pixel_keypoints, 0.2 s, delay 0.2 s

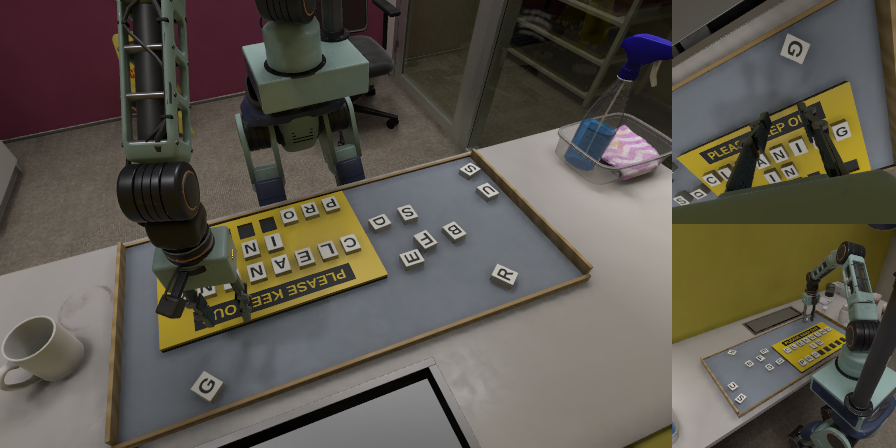R -185 148 626, 4 66 75, -99 15 -8, 49. Base. Camera 1400, -4 -67 -74

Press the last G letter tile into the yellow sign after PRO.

R338654406384718398348696439 B500500500
